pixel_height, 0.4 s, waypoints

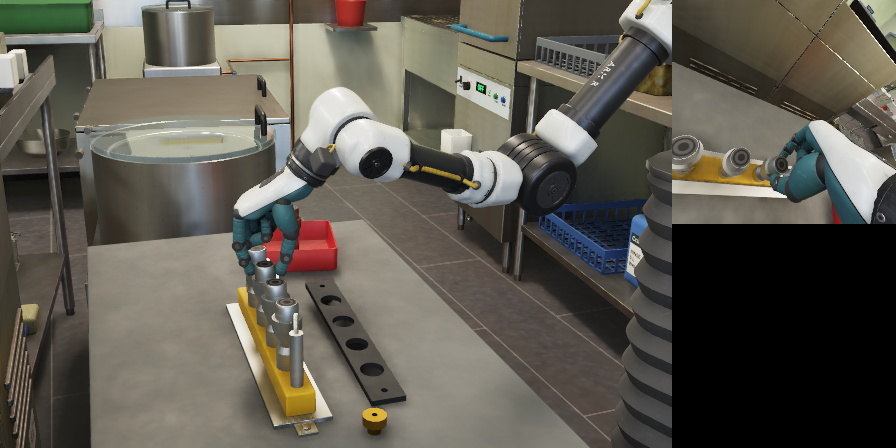R -96 417 991, 0 100 -1, -100 0 5, 14, tips 15 25 125, 16 65 126, 6 45 62, -10 43 56, -22 41 51. Base. Camera 538, 0 34 94, 100 0 0

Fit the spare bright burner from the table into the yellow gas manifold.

R264259129500500500531t500479500i500523500m500499509r500498506l500498505 B500500500
